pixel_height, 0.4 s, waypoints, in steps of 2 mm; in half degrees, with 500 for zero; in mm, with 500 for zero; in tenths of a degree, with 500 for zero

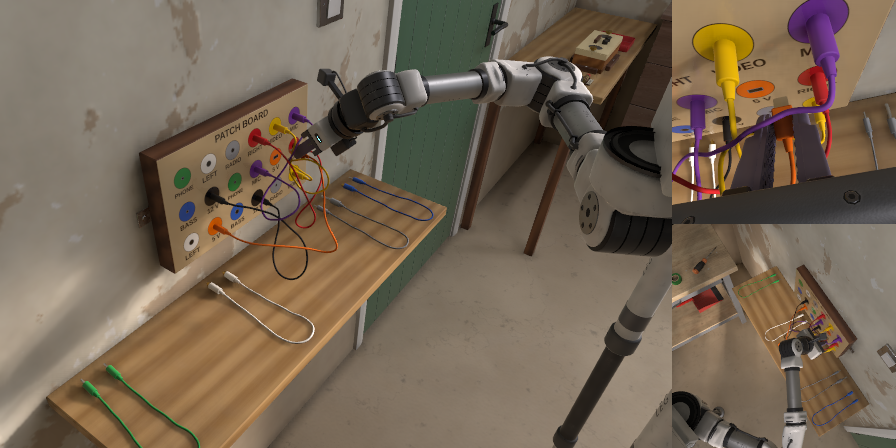R -37 533 932, -58 71 40, 57 -1 82, 16. Base. Camera 1608, 3 61 80, 100 -5 0

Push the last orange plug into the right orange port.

R291158531501500502484 B500500500
